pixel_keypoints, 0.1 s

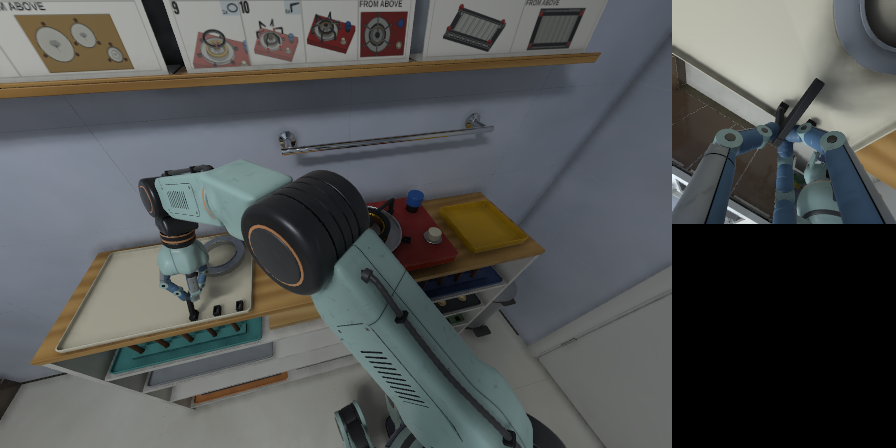R -342 168 547, -12 89 45, 97 -1 26, 3, tips 0 -14 146, 7 5 144, -4 5 145. Base. Head -23 45. Camera 584, 0 -71 -71

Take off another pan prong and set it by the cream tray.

R337548477349608496356607491t500516491i487491491m515488488 B500500500 E501500
